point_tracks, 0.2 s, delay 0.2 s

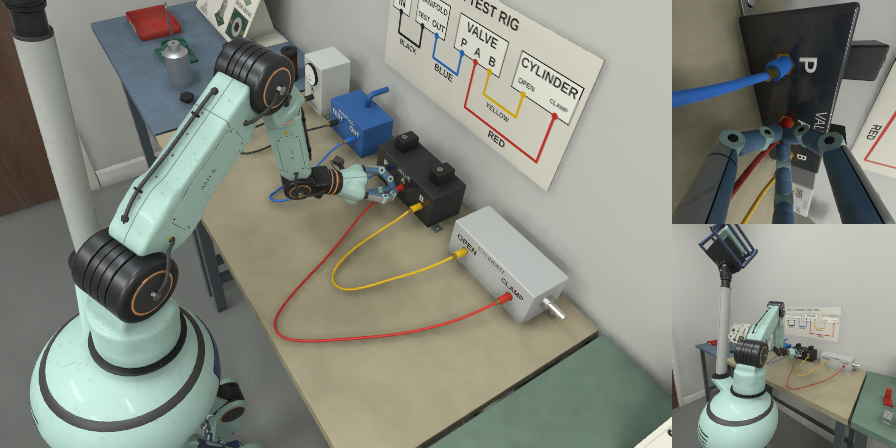R 135 -89 1283, 88 5 47, 46 -29 -84, 2, tips 0 -10 145, 4 3 142, -12 6 146. Base. Camera 924, 2 -68 -73
0: (347.2, 182.7, 1.227)
1: (387.0, 188.7, 1.293)
2: (392.1, 185.5, 1.274)
3: (0.000, -0.010, 0.145)
4: (0.004, 0.003, 0.142)
5: (-0.012, 0.006, 0.146)
base: (0.000, 0.000, 0.000)

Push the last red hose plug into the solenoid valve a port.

0: (346.5, 184.2, 1.227)
1: (386.0, 190.3, 1.294)
2: (391.6, 186.7, 1.273)
3: (0.000, 0.005, 0.136)
4: (-0.011, -0.006, 0.131)
5: (0.011, -0.006, 0.130)
